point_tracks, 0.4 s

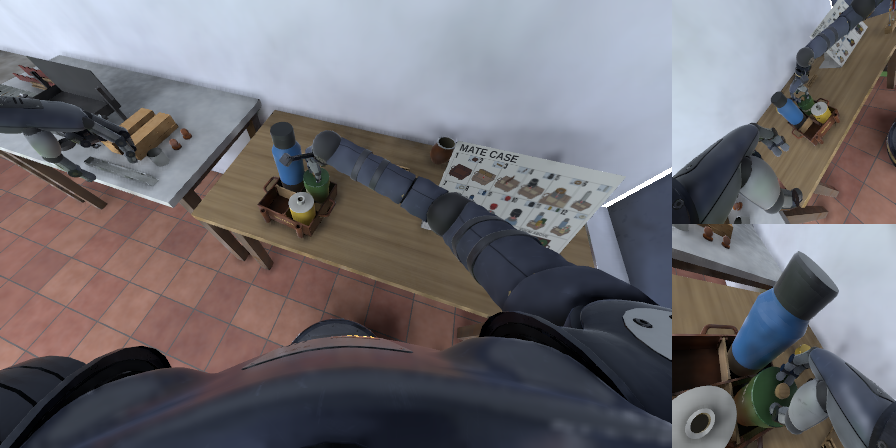R -67 -165 742, 0 50 87, -32 -82 47, 33, tips 15 23 124, 24 71 125, 6 71 125, -10 40 59, -22 40 53. L -422 -111 416, 1 50 87, -71 61 -35, 56, tips 15 -11 125, 24 -82 125, 6 -82 125, -10 -40 66, -21 -40 59. Base. Head -5 60. Camera 705, 0 -50 -87
0: (311.5, 144.0, 0.637)
1: (317.0, 178.9, 0.729)
2: (312.6, 167.5, 0.754)
3: (0.015, 0.023, 0.124)
4: (0.024, 0.071, 0.125)
5: (0.006, 0.071, 0.125)
6: (-0.010, 0.040, 0.059)
7: (-0.022, 0.040, 0.053)
10: (30.9, 100.4, 0.312)
11: (84.9, 174.4, 0.402)
12: (128.5, 153.1, 0.429)
13: (0.015, -0.011, 0.125)
14: (0.024, -0.082, 0.125)
15: (0.006, -0.082, 0.125)
16: (-0.010, -0.040, 0.066)
17: (-0.021, -0.040, 0.059)
base: (0.000, 0.000, 0.000)
head: (-0.085, 1.047)

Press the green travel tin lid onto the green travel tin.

0: (311.8, 143.4, 0.636)
1: (317.4, 178.8, 0.727)
2: (312.7, 166.7, 0.753)
3: (0.015, 0.021, 0.125)
4: (0.023, 0.072, 0.125)
5: (0.006, 0.072, 0.125)
6: (-0.010, 0.040, 0.064)
7: (-0.021, 0.039, 0.059)
10: (31.0, 100.4, 0.312)
11: (84.9, 174.4, 0.403)
12: (128.6, 153.0, 0.429)
13: (0.016, -0.011, 0.125)
